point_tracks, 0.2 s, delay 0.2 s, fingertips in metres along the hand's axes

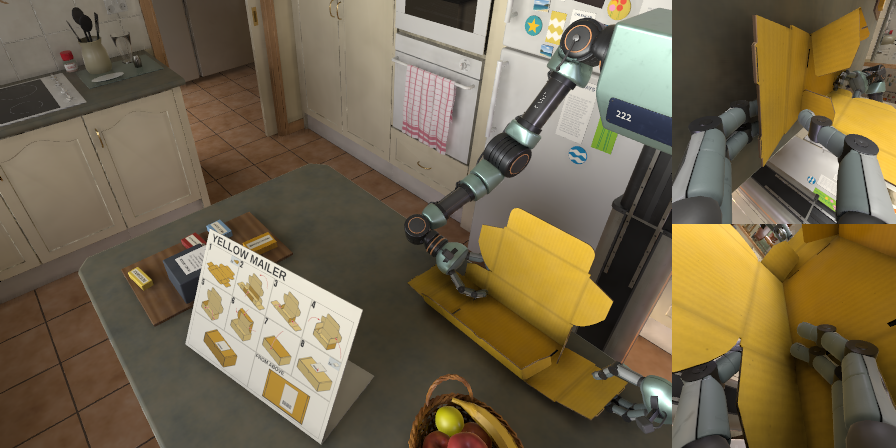R 385 159 1219, 69 62 -37, -65 76 4, 31, tips 0 -31 145, 12 21 146, -12 14 145. L 545 330 971, -44 8 89, -39 -92 -11, 30, tips 0 24 145, 12 -24 147, -12 -23 147. Base. Camera 942, -4 -78 -63
0: (449.1, 255.4, 1.264)
1: (492.6, 278.0, 1.218)
2: (479.3, 293.0, 1.221)
3 thumb: (0.000, -0.031, 0.145)
4 index: (0.012, 0.021, 0.146)
5 middle: (-0.012, 0.014, 0.145)
10: (666.0, 400.2, 0.864)
11: (599.3, 374.6, 0.968)
12: (607.2, 396.2, 0.973)
13 thumb: (0.000, 0.024, 0.145)
14 index: (0.012, -0.024, 0.147)
15 middle: (-0.012, -0.023, 0.147)
base: (0.000, 0.000, 0.000)

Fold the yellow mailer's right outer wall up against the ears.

0: (449.7, 258.3, 1.280)
1: (494.1, 278.3, 1.229)
2: (479.7, 295.8, 1.235)
4 index: (0.012, 0.023, 0.147)
5 middle: (-0.012, 0.023, 0.147)
10: (661.0, 382.2, 0.849)
11: (593.4, 356.4, 0.951)
12: (600.6, 377.9, 0.959)
14 index: (0.012, -0.023, 0.146)
15 middle: (-0.012, -0.023, 0.146)
